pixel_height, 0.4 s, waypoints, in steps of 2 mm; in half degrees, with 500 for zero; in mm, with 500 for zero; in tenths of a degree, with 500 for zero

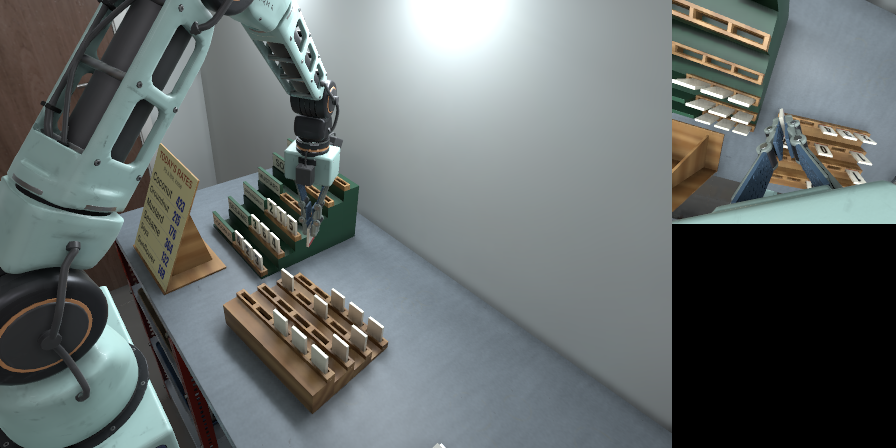R -31 514 703, -1 100 0, 96 1 -29, 5. Base. Camera 1511, 3 58 81, 100 -5 0

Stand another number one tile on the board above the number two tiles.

R303203511499588500495 B500500500
